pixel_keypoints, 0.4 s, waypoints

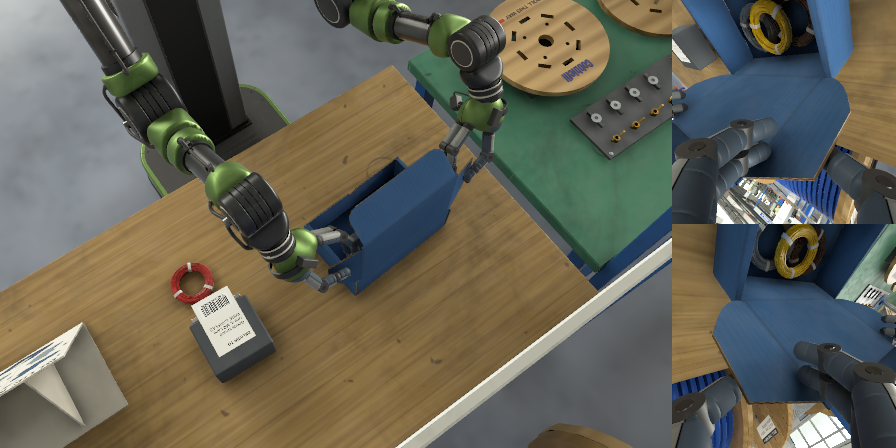R 18 63 1099, 74 11 66, 27 -95 -14, 23, tips 0 -22 146, 12 17 147, -12 18 148. L 230 -97 1172, -31 90 30, 85 11 52, 22, tips 0 23 146, 12 -14 146, -12 -18 147. Base. Camera 1217, 0 -41 -91

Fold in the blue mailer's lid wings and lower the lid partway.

R451512523504547510513521505t500501500i500492500m500499499 L622321512616417502604417499t500500500i500508500m500501500 B500500500
